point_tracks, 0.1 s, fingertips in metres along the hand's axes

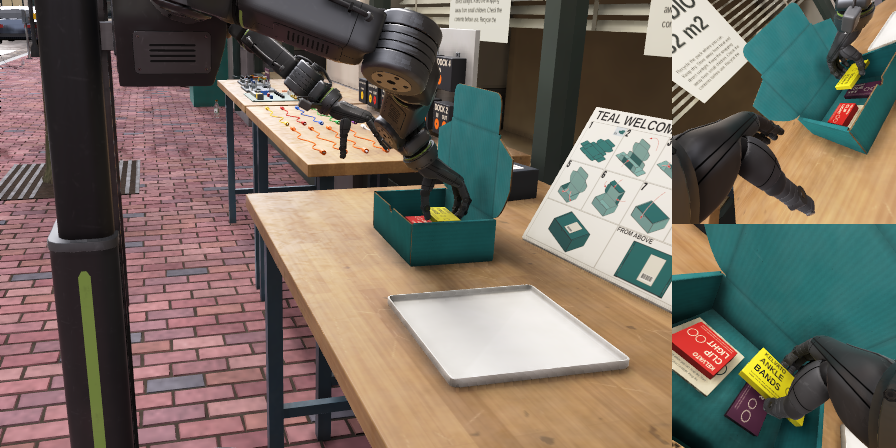R 201 -20 1327, -2 96 29, 97 -6 24, 40, tips 13 13 104, 17 65 105, 3 65 105, -10 64 102, -23 62 91. L 63 -164 1536, 24 94 23, -95 19 24, 81, tips 13 10 103, 18 -88 105, 3 -90 105, -11 -90 102, -24 -88 86. Base. Camera 1236, 1 -96 -29
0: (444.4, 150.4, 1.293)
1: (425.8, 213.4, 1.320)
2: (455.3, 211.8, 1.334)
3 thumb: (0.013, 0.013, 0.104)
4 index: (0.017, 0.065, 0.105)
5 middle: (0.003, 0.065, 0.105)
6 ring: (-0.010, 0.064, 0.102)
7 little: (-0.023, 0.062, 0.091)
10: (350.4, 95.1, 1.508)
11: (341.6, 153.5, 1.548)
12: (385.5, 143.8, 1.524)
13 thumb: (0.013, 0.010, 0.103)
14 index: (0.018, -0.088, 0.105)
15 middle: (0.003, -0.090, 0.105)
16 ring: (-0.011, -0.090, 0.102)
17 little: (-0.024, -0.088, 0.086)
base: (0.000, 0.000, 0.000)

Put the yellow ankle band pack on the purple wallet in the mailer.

0: (442.7, 169.5, 1.303)
1: (428.1, 231.4, 1.332)
2: (450.1, 230.0, 1.343)
3 thumb: (0.013, 0.025, 0.102)
4 index: (0.018, 0.058, 0.105)
5 middle: (0.003, 0.063, 0.105)
6 ring: (-0.010, 0.062, 0.102)
7 little: (-0.023, 0.063, 0.091)
10: (350.4, 95.1, 1.508)
11: (341.7, 153.5, 1.548)
12: (385.5, 143.8, 1.524)
14 index: (0.018, -0.089, 0.104)
17 little: (-0.024, -0.087, 0.086)
